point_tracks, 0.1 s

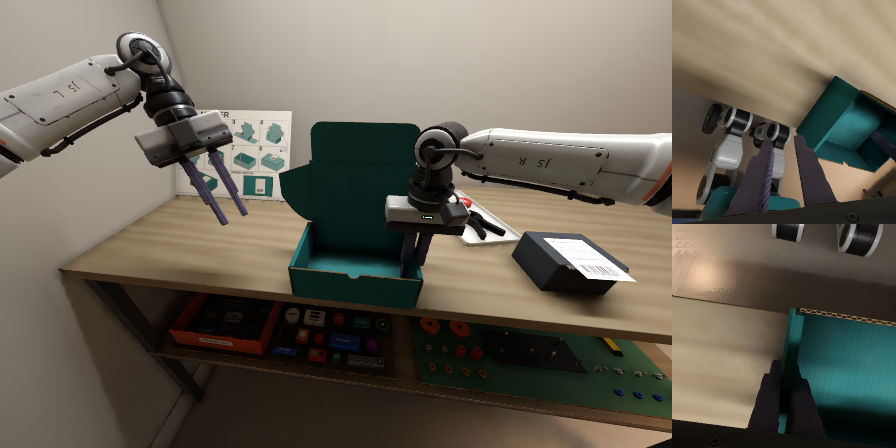R 152 102 469, 0 83 56, -99 -7 11, 9. L -193 -19 417, 39 88 28, 83 -47 32, 26. Base. Head 10 34. Camera 366, 0 -83 -55
0: (419.8, 224.1, 0.403)
1: (414.7, 272.2, 0.468)
2: (400.7, 270.9, 0.471)
10: (195.2, 150.6, 0.384)
11: (243.3, 207.5, 0.424)
12: (219.2, 218.7, 0.410)
base: (0.000, 0.000, 0.000)
head: (0.176, 0.587)

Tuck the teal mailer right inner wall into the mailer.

0: (419.5, 224.3, 0.403)
1: (417.5, 272.5, 0.468)
2: (398.0, 270.7, 0.472)
10: (195.0, 150.6, 0.383)
11: (243.0, 207.6, 0.424)
12: (218.9, 218.8, 0.409)
